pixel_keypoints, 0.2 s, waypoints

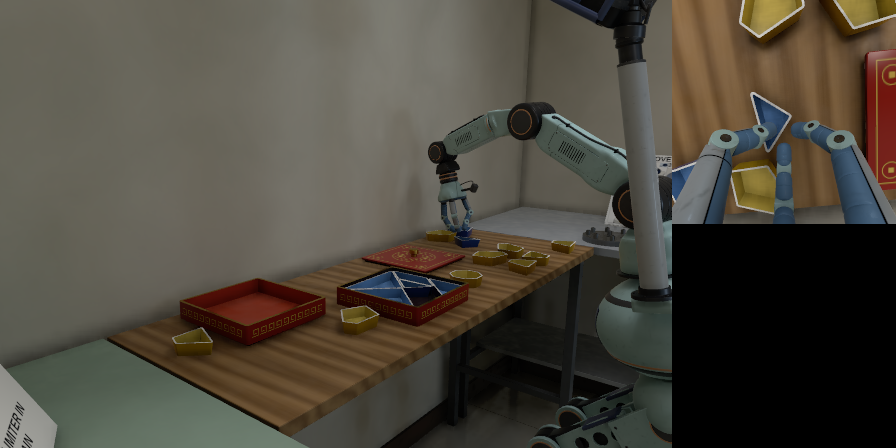R 398 11 1852, 20 98 -1, -96 19 -20, 20, tips 0 -18 147, 15 9 147, -15 9 147. Base. Camera 447, 0 -98 -20

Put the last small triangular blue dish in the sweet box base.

R613456501627508502613512501i499500500m500500500 B500500500
